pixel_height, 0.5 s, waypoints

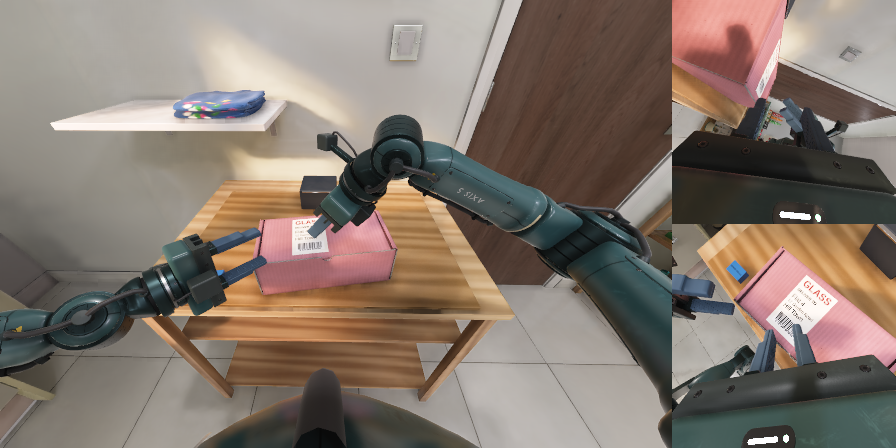R -31 271 332, -52 82 26, 45 0 89, 25. L -144 284 284, 70 11 70, -2 -99 17, 50. Base. Head -3 39. Camera 451, 0 63 78, 100 0 0

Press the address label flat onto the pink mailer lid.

R359208235500500500527 L254248167500500500500 B500500500
